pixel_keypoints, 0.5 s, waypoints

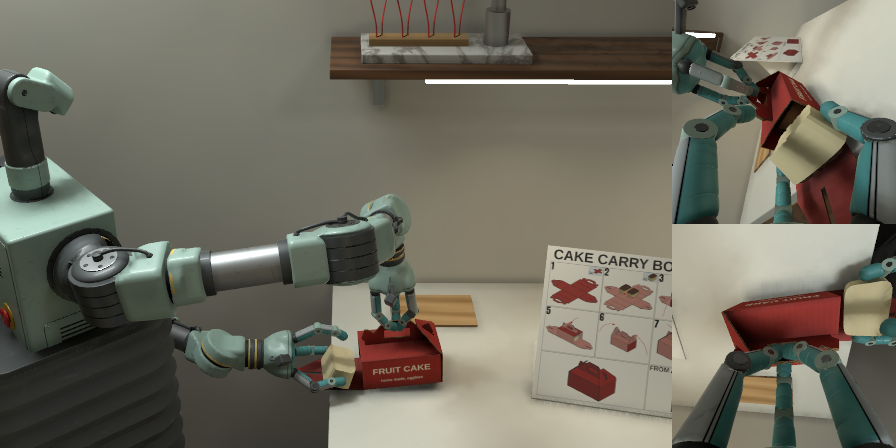R 119 197 1678, 12 87 47, -82 -18 54, 0, tips 0 -7 146, 6 1 145, -9 5 147. L 5 259 1677, 99 3 12, 4 85 -52, 85, tips 0 54 146, 38 -22 146, -45 -28 147. Base. Camera 1102, 0 -88 -48

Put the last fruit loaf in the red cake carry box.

R554570500566649498552643502t500516491i481491486m523486483 L442687499503720501501658496t500495500i498501500m506504500 B500500500
